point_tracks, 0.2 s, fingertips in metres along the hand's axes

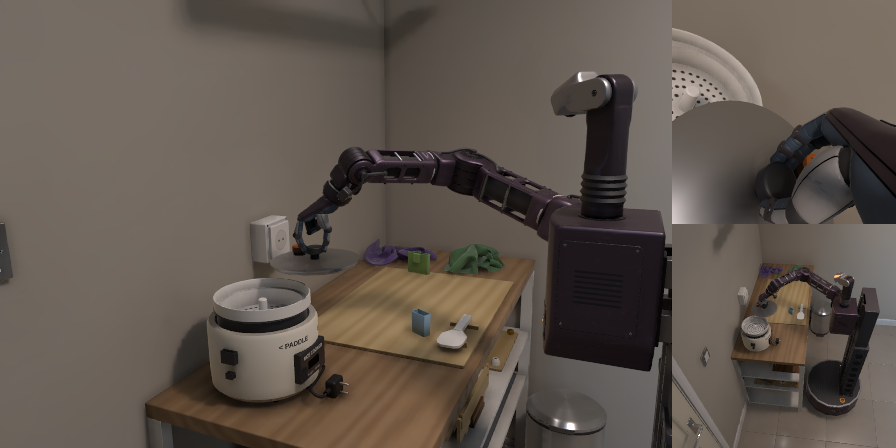R -48 51 1253, 3 97 22, -96 -3 26, 28, tips 10 18 104, 20 57 106, 6 59 106, -9 36 47, -18 35 43. Base. Camera 588, -3 -97 -22
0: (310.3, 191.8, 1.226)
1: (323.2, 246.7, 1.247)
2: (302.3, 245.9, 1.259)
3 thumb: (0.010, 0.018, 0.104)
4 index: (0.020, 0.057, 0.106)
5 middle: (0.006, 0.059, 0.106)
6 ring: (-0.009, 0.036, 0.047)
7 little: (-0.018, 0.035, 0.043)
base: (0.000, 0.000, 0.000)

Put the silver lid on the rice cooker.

0: (290.5, 195.5, 1.188)
1: (300.4, 251.8, 1.212)
2: (285.2, 251.4, 1.218)
3 thumb: (0.012, 0.041, 0.097)
4 index: (0.018, 0.046, 0.102)
5 middle: (0.005, 0.046, 0.101)
6 ring: (-0.009, 0.036, 0.046)
7 little: (-0.018, 0.034, 0.044)
